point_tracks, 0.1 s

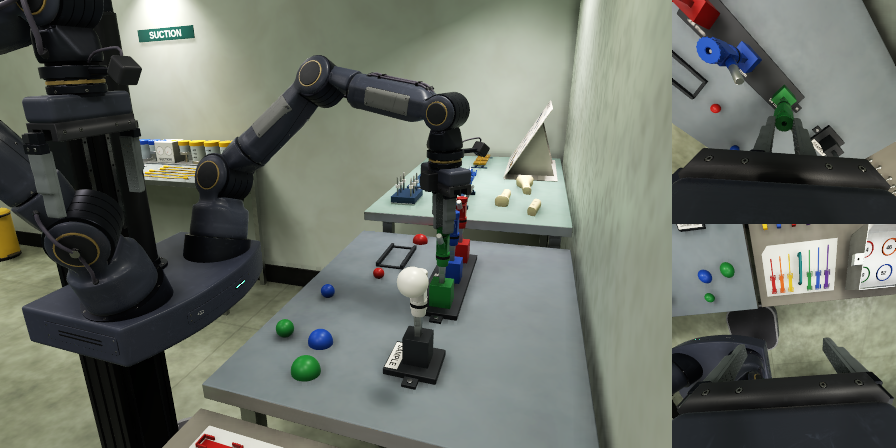R -295 -37 585, 4 95 31, -39 30 -87, 110. L 216 2 944, 5 95 32, 33 28 -90, 24. Base. Camera 1294, -4 -95 -31
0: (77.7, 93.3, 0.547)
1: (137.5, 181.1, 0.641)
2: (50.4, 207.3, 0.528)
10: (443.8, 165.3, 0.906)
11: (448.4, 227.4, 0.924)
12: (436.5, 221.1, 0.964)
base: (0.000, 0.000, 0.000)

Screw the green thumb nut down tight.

0: (77.6, 93.4, 0.547)
1: (137.5, 181.3, 0.641)
2: (50.3, 207.4, 0.528)
10: (443.6, 165.1, 0.906)
11: (442.4, 225.5, 0.935)
12: (441.7, 222.2, 0.954)
